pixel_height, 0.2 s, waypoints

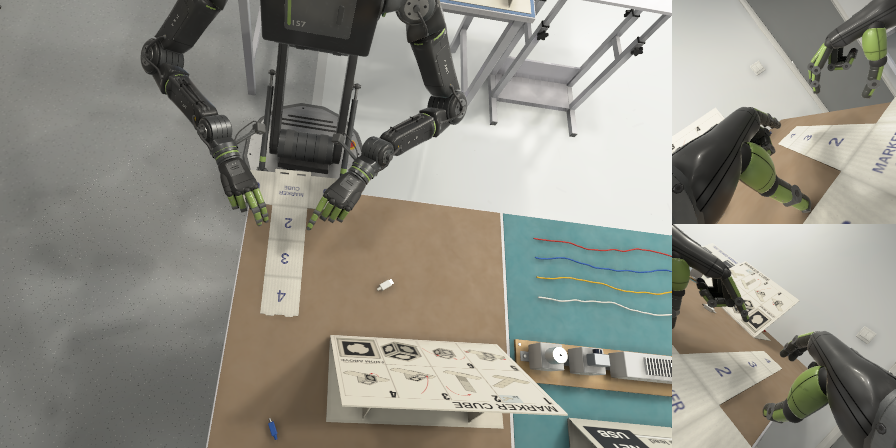R -75 1036 415, 28 75 -60, 35 -66 -66, 73, tips 15 4 124, 24 90 126, 6 93 125, -10 40 66, -21 39 60. L 84 1048 410, -39 76 -52, 46 65 61, 74, tips 17 15 120, 15 -105 124, 6 -43 75, -10 -40 66, -21 -39 60. Base. Camera 1101, 11 93 35, 99 -12 0

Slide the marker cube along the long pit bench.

R247214088494505500479t500512500i500489500m500488500r500500501l500500500 L318216062500500500499t500498502i500500501m500500500r500500500l500500500 B500500500
